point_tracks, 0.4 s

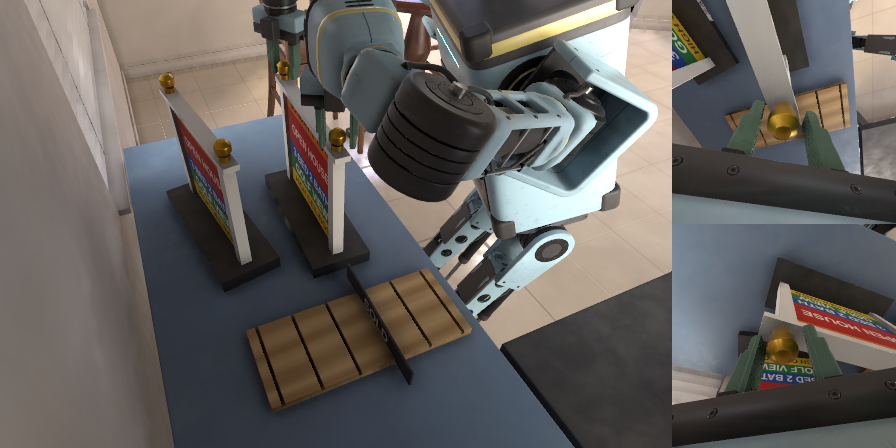R -107 -325 976, 0 73 68, 81 40 -42, 41. L 3 -145 793, 1 73 69, 99 7 -8, 41. Base. Camera 761, 0 -72 -70
0: (279.6, 9.0, 0.894)
1: (273.1, 65.0, 0.989)
2: (295.5, 72.4, 0.963)
10: (336.5, 71.8, 0.711)
11: (354.6, 139.5, 0.791)
12: (319.0, 137.5, 0.796)
base: (0.000, 0.000, 0.000)

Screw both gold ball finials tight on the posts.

0: (279.5, 9.2, 0.894)
1: (269.6, 70.1, 0.972)
2: (298.6, 67.5, 0.981)
10: (336.1, 71.3, 0.710)
11: (350.0, 131.4, 0.808)
12: (322.7, 144.6, 0.779)
